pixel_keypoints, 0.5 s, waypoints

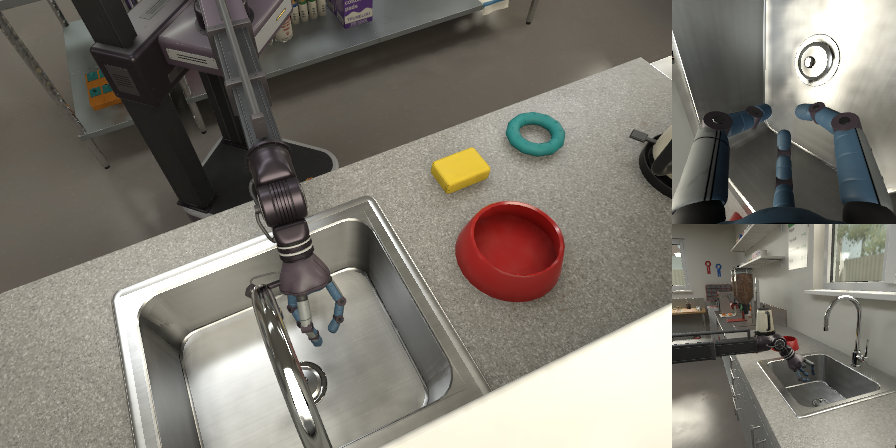R -30 192 817, 24 92 30, 15 -34 93, 32, tips 0 -25 146, 20 12 147, -20 12 147. Camera 917, -6 -55 -83

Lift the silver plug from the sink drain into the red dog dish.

R469597572481693567487668569t500500499i500500500m500500500
